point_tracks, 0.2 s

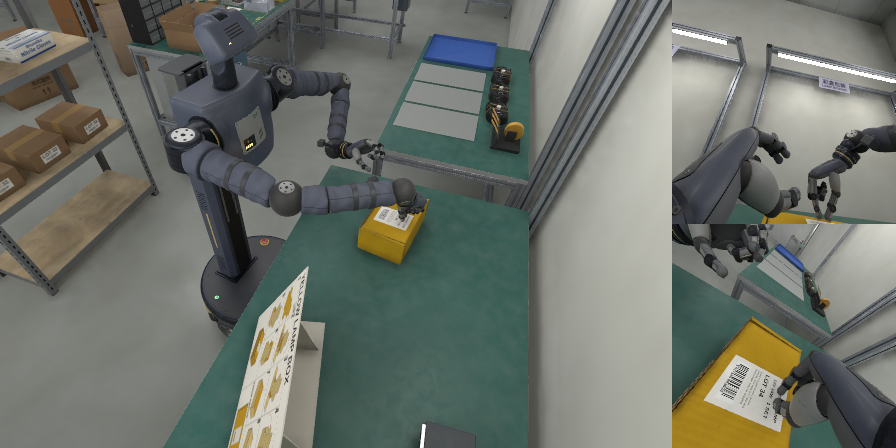R 223 -26 1241, -1 68 74, 56 -61 57, 0, tips 15 37 124, 16 57 126, 6 44 74, -10 40 66, -22 39 59. L 129 -210 1299, 43 75 -50, -60 65 46, 42, tips 15 -19 124, 23 -75 125, 7 -75 125, -10 -41 66, -21 -39 60. Base. Camera 1797, 2 -69 -72
0: (409.2, 187.6, 1.152)
1: (401.9, 216.9, 1.235)
2: (404.7, 213.3, 1.246)
3: (0.015, 0.037, 0.124)
4: (0.016, 0.057, 0.126)
5: (0.006, 0.044, 0.074)
6: (-0.010, 0.040, 0.066)
7: (-0.022, 0.039, 0.059)
10: (356.6, 139.0, 1.359)
11: (366.9, 168.1, 1.314)
12: (378.6, 155.0, 1.285)
13: (0.015, -0.019, 0.124)
14: (0.023, -0.075, 0.125)
15: (0.007, -0.075, 0.125)
16: (-0.010, -0.041, 0.066)
17: (-0.021, -0.039, 0.060)
base: (0.000, 0.000, 0.000)

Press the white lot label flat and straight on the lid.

0: (409.8, 192.2, 1.163)
1: (402.7, 221.0, 1.245)
2: (405.5, 217.4, 1.256)
3: (0.015, 0.038, 0.124)
4: (0.016, 0.056, 0.126)
6: (-0.009, 0.040, 0.066)
7: (-0.021, 0.039, 0.060)
10: (356.8, 139.1, 1.360)
11: (367.0, 168.2, 1.314)
12: (378.7, 155.0, 1.285)
14: (0.023, -0.076, 0.125)
16: (-0.010, -0.041, 0.065)
17: (-0.021, -0.040, 0.060)
